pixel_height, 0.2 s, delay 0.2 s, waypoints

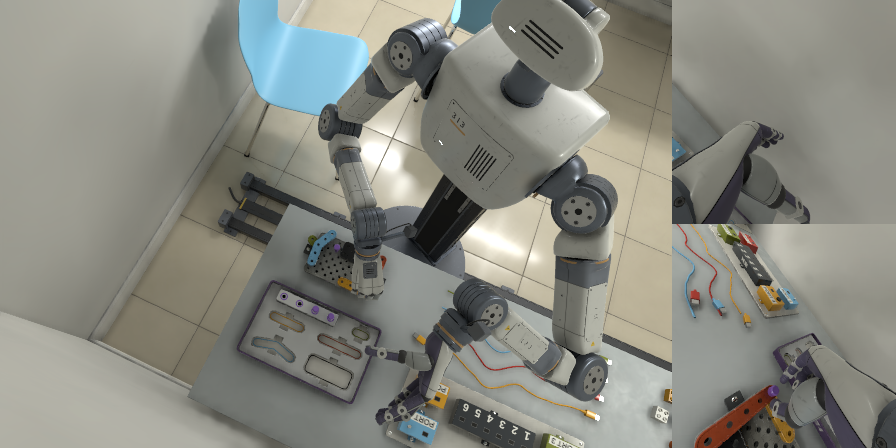R 173 1237 302, 0 100 1, 11 1 -99, 14, tips 15 26 124, 15 67 126, 6 43 74, -10 41 66, -21 39 60. L 131 871 43, -97 19 -13, -19 -35 92, 96, tips 15 12 123, 21 -106 124, 4 -106 125, -13 -107 122, -28 -104 102. Base. Camera 1312, 6 93 36, 100 -7 0

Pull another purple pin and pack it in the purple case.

R368291050500500500490t500507501i501491500m500500499r500500499l500500500 L376383441 B500500500
